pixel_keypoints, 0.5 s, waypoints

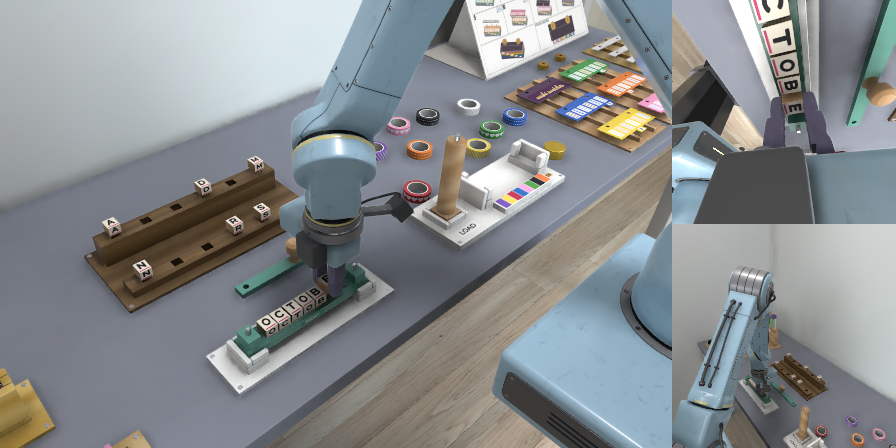R -4 73 738, -1 78 63, -66 -48 58, 19. Camera 575, 1 -78 -63

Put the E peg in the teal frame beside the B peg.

R496482509501602516491589501
